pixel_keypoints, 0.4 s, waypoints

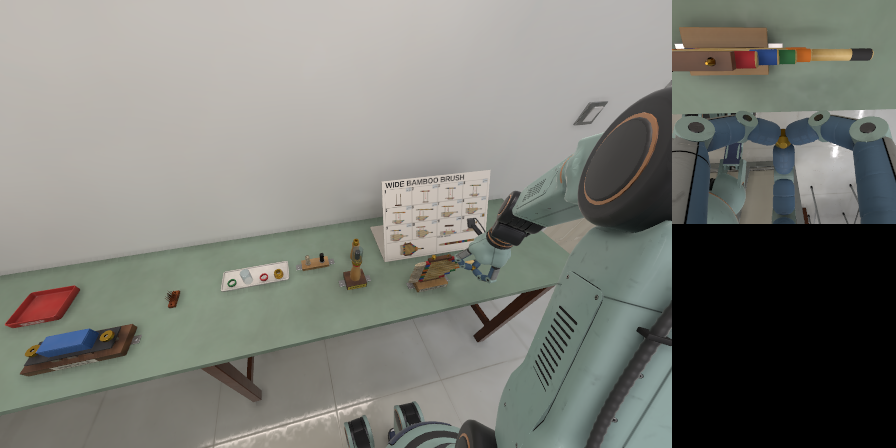R 405 136 666, 3 64 77, 95 21 -22, 7, tips 0 -12 131, 10 5 131, -10 5 131. Base. Camera 698, 0 -72 -70

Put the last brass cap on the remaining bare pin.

R634513501612552491619554495t500510493i485492488m515492488 B500500500
